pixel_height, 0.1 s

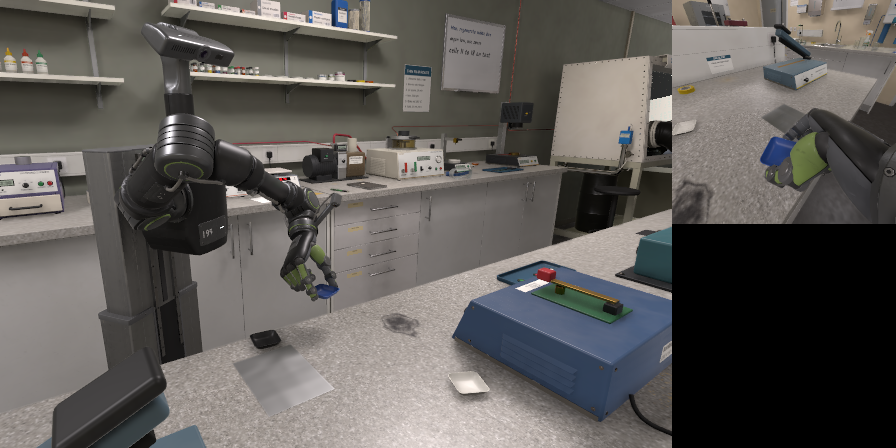R -27 323 723, 55 76 -34, -56 3 -83, 32, tips 17 18 113, 17 81 113, 6 50 66, -12 47 59, -26 45 54. Camera 406, 0 26 97, 100 0 0

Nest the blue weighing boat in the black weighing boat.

R301293077500522501485t499503499i500497500m500500500r500500500l500500500
